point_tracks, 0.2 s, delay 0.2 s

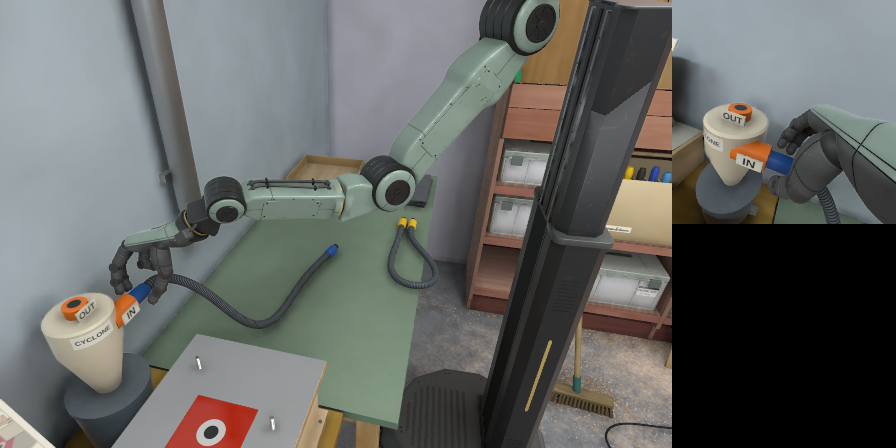R -393 133 844, -29 93 22, -93 -32 16, 47, tips 19 23 148, 31 89 150, 8 90 150, -13 49 75. Base. Camera 838, -1 -86 -52
0: (149.3, 233.7, 0.817)
1: (152.4, 295.4, 0.838)
2: (123.6, 283.6, 0.849)
3: (0.019, 0.023, 0.148)
4: (0.031, 0.089, 0.150)
5: (0.008, 0.090, 0.150)
6: (-0.013, 0.049, 0.075)
base: (0.000, 0.000, 0.000)

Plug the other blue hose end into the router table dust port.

0: (150.4, 229.2, 0.815)
1: (153.3, 291.0, 0.836)
2: (124.7, 279.5, 0.847)
6: (-0.013, 0.048, 0.080)
